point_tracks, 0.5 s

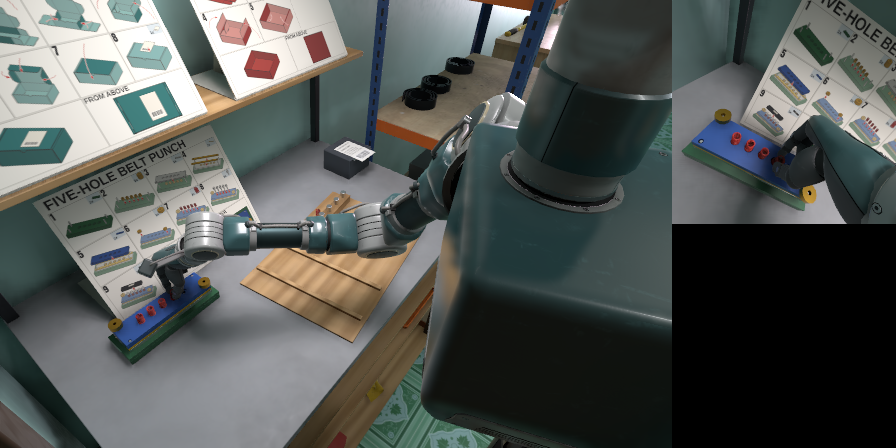R -349 142 832, -14 82 56, -78 -44 44, 1, tips 15 34 124, 16 57 126, 7 45 63, -10 43 56, -22 42 51. Base. Camera 736, 3 -75 -66
0: (166.0, 245.2, 0.766)
1: (174.6, 292.1, 0.828)
2: (168.5, 287.0, 0.837)
3: (0.015, 0.034, 0.124)
4: (0.016, 0.057, 0.126)
5: (0.007, 0.045, 0.063)
6: (-0.010, 0.043, 0.056)
7: (-0.022, 0.042, 0.051)
base: (0.000, 0.000, 0.000)

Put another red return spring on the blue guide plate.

0: (156.1, 250.5, 0.752)
1: (172.5, 293.1, 0.826)
2: (166.9, 288.3, 0.835)
3: (0.017, 0.049, 0.119)
4: (0.019, 0.041, 0.119)
7: (-0.021, 0.041, 0.052)
